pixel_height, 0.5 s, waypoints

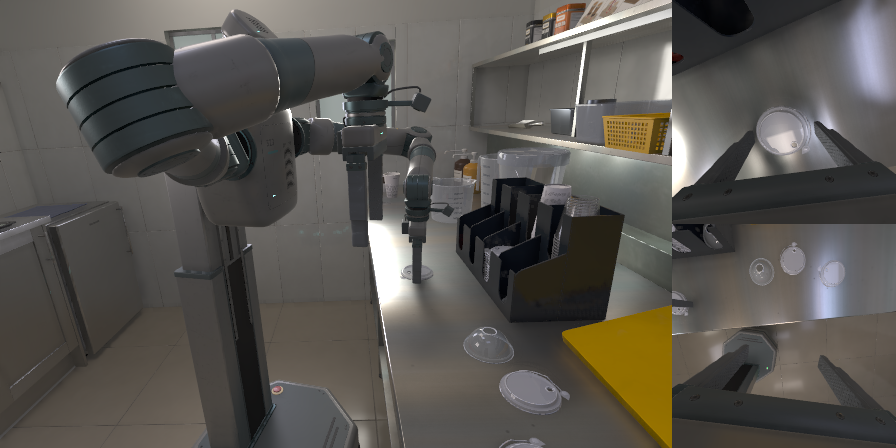R 45 191 594, 0 100 0, -28 0 -96, 128. L 220 477 1019, 2 100 8, -22 9 -97, 110. Base. Camera 494, -2 30 95, 100 6 0

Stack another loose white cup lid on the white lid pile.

R368224303500500500500 L416268017500500500481 B500500500
